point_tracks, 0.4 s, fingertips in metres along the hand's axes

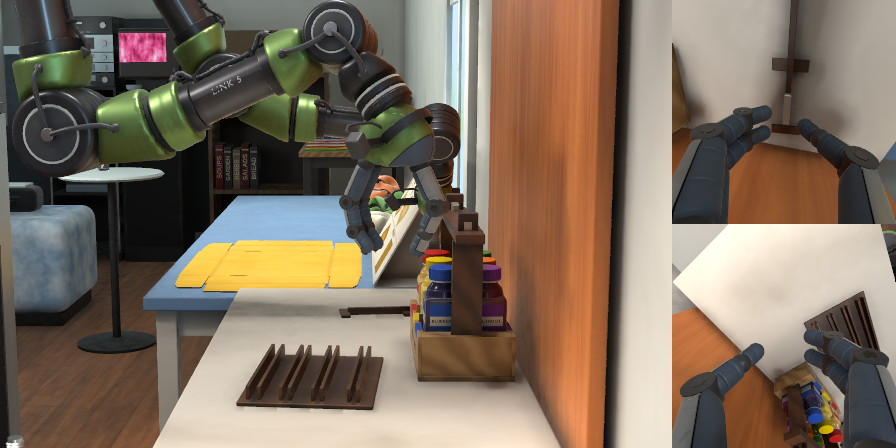R 65 19 1202, 0 98 17, -86 -9 51, 41, tips 0 -30 146, 12 28 147, -12 28 147. L 171 73 1798, 5 100 7, -4 -7 100, 26, tips 0 22 146, 12 -21 147, -12 -21 146. Base. Camera 425, 0 -99 -15
0: (394.5, 133.1, 1.181)
1: (417.3, 242.6, 1.187)
2: (369.4, 237.1, 1.217)
3 thumb: (0.000, -0.030, 0.146)
4 index: (0.012, 0.028, 0.147)
5 middle: (-0.012, 0.028, 0.147)
10: (433.8, 195.1, 1.790)
11: (435.0, 264.9, 1.821)
12: (438.7, 267.8, 1.775)
13 thumb: (0.000, 0.022, 0.146)
14 index: (0.012, -0.021, 0.147)
15 middle: (-0.012, -0.021, 0.146)
base: (0.000, 0.000, 0.000)

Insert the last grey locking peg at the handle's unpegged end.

0: (394.5, 133.2, 1.181)
1: (417.4, 242.7, 1.186)
2: (369.3, 237.2, 1.217)
3 thumb: (0.000, -0.029, 0.145)
4 index: (0.012, 0.028, 0.146)
5 middle: (-0.012, 0.028, 0.146)
10: (432.5, 201.3, 1.792)
11: (434.1, 271.0, 1.822)
12: (438.6, 273.9, 1.777)
15 middle: (-0.012, -0.021, 0.147)
